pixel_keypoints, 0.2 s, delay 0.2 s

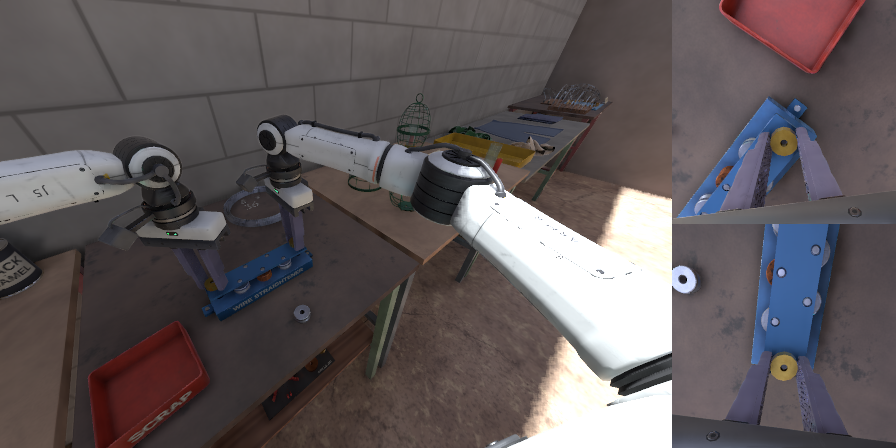R -104 42 568, 0 79 61, -63 -47 61, 30. L -258 120 466, 0 79 61, -100 -4 5, 30. Base. Camera 1307, 0 -79 -61

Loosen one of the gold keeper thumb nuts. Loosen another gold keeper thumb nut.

R452462499465523526450523473 L353519499367592472385576525
